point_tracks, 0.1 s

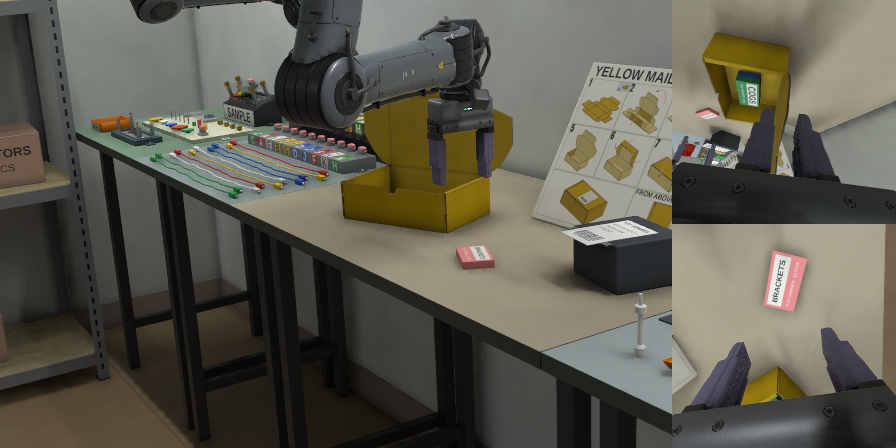R 203 -82 1617, 6 96 27, -91 17 -38, 74. L 39 -255 2000, 49 86 -12, 62 -26 74, 23. Base. Camera 1327, -7 -96 -27
0: (458.8, 97.9, 1.584)
1: (485.8, 167.7, 1.635)
2: (435.6, 176.5, 1.599)
10: (324.9, 43.9, 2.014)
11: (361.1, 93.0, 2.016)
12: (347.9, 96.5, 1.984)
base: (0.000, 0.000, 0.000)

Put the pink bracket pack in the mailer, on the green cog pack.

0: (466.4, 118.6, 1.560)
1: (497.5, 190.0, 1.600)
2: (440.7, 196.9, 1.585)
